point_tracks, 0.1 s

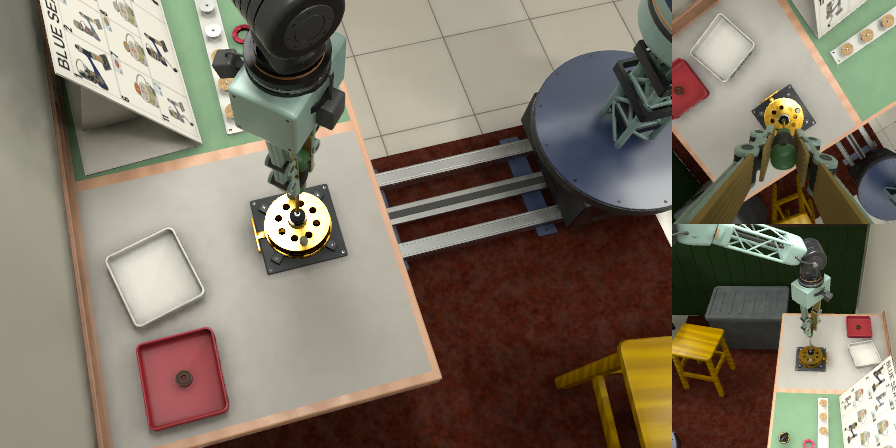R -55 -74 944, -3 39 92, 45 -81 36, 29. Camera 1050, 3 -39 -92
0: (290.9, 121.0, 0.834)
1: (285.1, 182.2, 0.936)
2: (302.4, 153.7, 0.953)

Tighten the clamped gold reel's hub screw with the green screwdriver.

0: (290.9, 122.0, 0.837)
1: (288.1, 173.1, 0.944)
2: (299.5, 164.2, 0.950)
